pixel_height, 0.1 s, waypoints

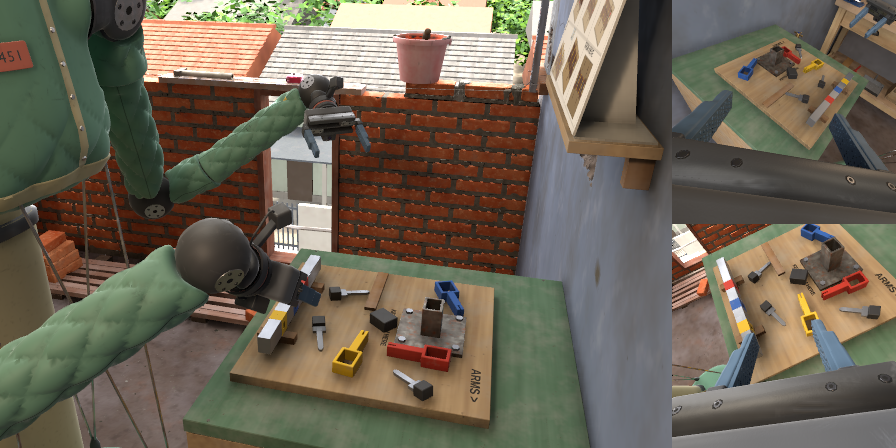R -60 459 759, 39 64 67, 87 -1 -50, 61. L 16 402 1284, 30 41 -86, -95 1 -33, 110. Camera 652, 0 42 91, 100 -1 0

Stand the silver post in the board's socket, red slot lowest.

R290287166497494502486 L341147251500500500500
